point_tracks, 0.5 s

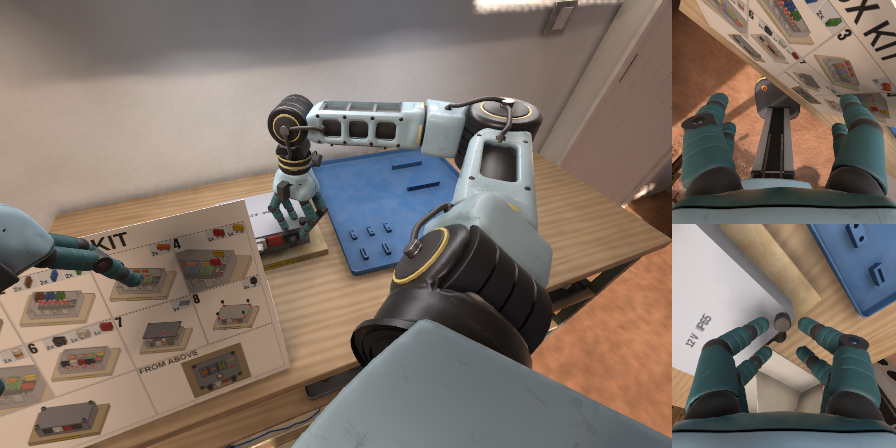R -79 -2 629, -4 76 65, 90 31 -31, 29, tips 19 -23 131, 19 22 131, -19 22 131, -19 -22 131. L -279 93 299, 0 71 71, 51 -61 61, 112, tips 19 66 131, 19 -66 131, -19 -66 131, -19 66 131. Base. Head -59 45. Camera 544, 0 -70 -71
0: (294.9, 172.8, 0.551)
1: (287.8, 218.4, 0.637)
2: (307.7, 225.6, 0.622)
3: (0.019, -0.023, 0.131)
4: (0.019, 0.022, 0.131)
5: (-0.019, 0.022, 0.131)
6: (-0.019, -0.022, 0.131)
10: (-52.7, 234.5, 0.214)
11: (119.7, 269.5, 0.339)
12: (-24.2, 375.6, 0.259)
13: (0.019, 0.066, 0.131)
14: (0.019, -0.066, 0.131)
15: (-0.019, -0.066, 0.131)
16: (-0.019, 0.066, 0.131)
base: (0.000, 0.000, 0.000)
head: (-1.031, 0.786)

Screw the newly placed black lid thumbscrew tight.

0: (300.1, 172.2, 0.552)
1: (301.0, 224.8, 0.623)
2: (314.1, 217.0, 0.640)
3: (0.019, -0.015, 0.129)
4: (0.019, 0.011, 0.128)
5: (-0.019, 0.011, 0.128)
6: (-0.019, -0.010, 0.128)
10: (-52.9, 234.6, 0.214)
11: (119.8, 269.5, 0.339)
12: (-24.1, 375.6, 0.259)
